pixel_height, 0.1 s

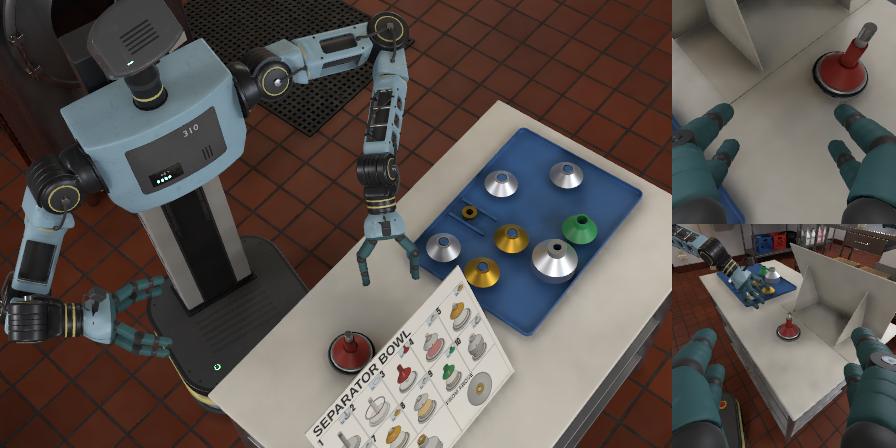R -439 1324 711, 91 37 20, 23 -3 -97, 112, tips 19 -66 131, 19 66 131, -19 66 131, -19 -66 131. L -27 1530 896, 7 71 -70, -100 0 -10, 85, tips 19 51 131, 19 -51 131, -19 -51 131, -19 51 131. Base. Camera 1627, -8 83 56, 100 9 0

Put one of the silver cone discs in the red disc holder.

R158315303500500500500 L412254088502492500499t500500500i500500500m500500500r500500500 B500500500
